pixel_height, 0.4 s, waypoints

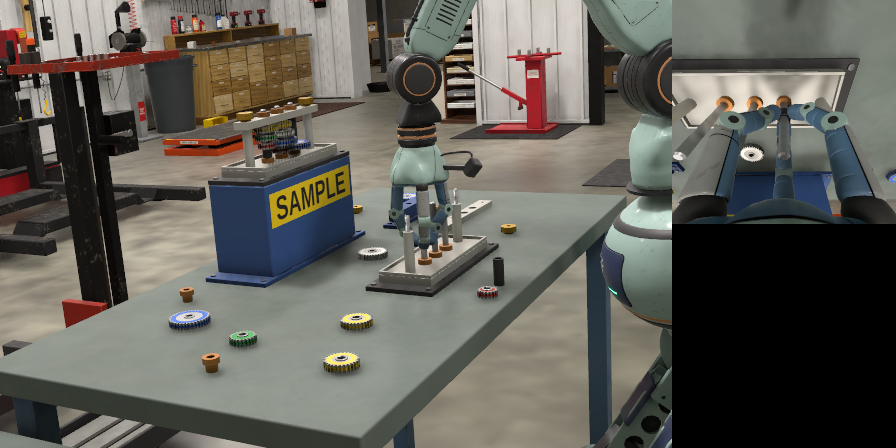R 107 377 1436, 0 100 0, -87 0 -50, 9, tips 0 -13 146, 11 7 146, -11 6 146. Base. Camera 438, -2 23 97, 100 8 0

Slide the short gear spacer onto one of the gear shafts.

R423250041500500500491t500516491i481490488m519487487 B500500500
